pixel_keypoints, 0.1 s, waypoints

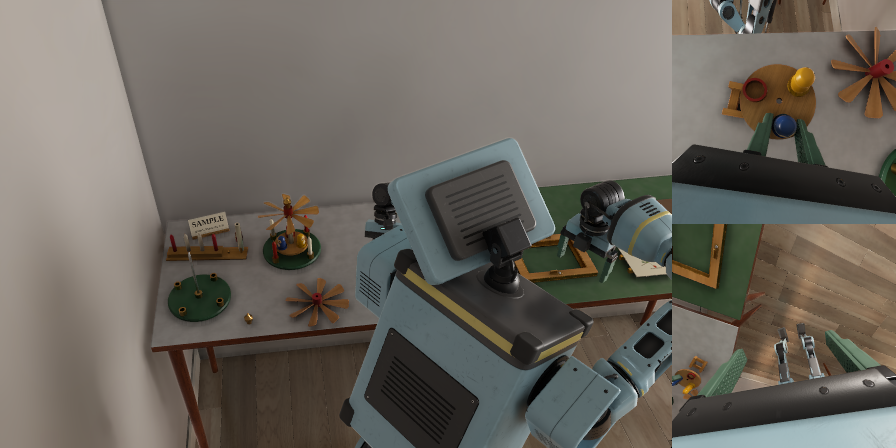R 611 100 1615, 3 76 65, 65 48 -59, 110. L 139 113 1996, -7 98 21, -98 -11 17, 31. Base. Camera 1462, -3 -76 -65

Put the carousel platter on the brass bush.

R754504500721539500766579500 L506487476492541479504547477 B500500500
